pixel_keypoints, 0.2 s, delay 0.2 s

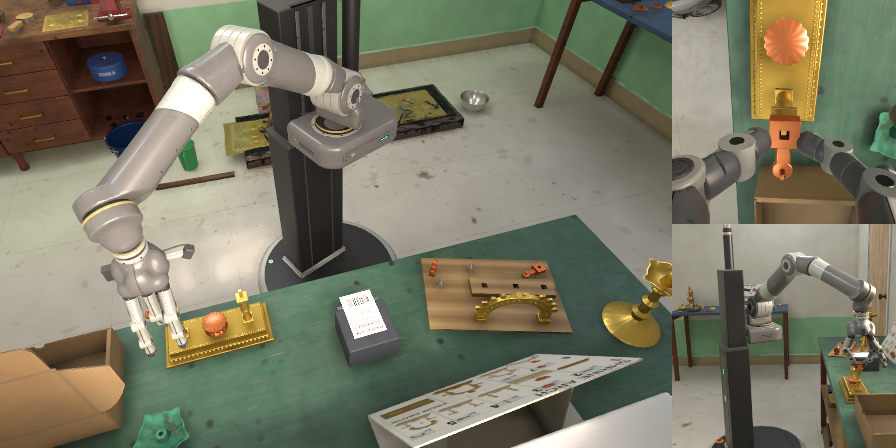R -362 169 934, 4 68 74, 28 70 -66, 21, tips 0 -23 175, 30 94 176, 0 21 178, -30 94 176. Base. Camera 960, -1 -69 -72

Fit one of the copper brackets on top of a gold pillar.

R310573509330615503329629513t500511496i500500500m500485495r500501500
